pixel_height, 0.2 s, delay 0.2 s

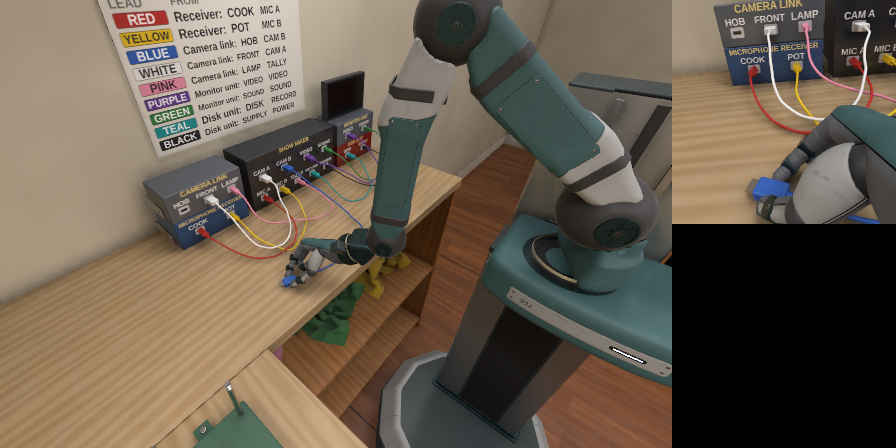R -99 526 478, -62 69 -36, -50 0 87, 7, tips 16 31 124, 15 62 125, 6 44 69. Base. Camera 540, 0 62 79, 100 0 0

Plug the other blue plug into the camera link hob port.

R291273025497502498493t499504499i500497499m500500499 B500500500
